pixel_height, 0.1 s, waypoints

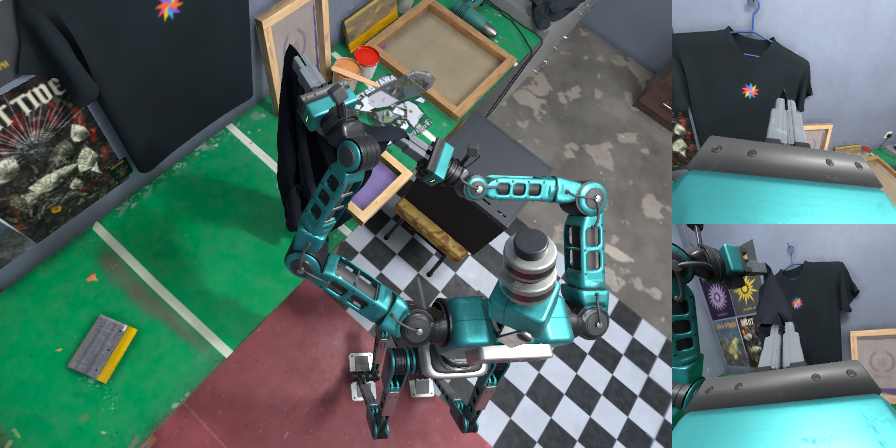R 254 781 563, -88 -31 35, 37 0 93, 7. L 19 622 597, -52 -8 85, 85 1 52, 2. Camera 1319, 12 91 40, 99 -14 0

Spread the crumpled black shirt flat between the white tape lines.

R400109604499496496498 L259056691503486502498
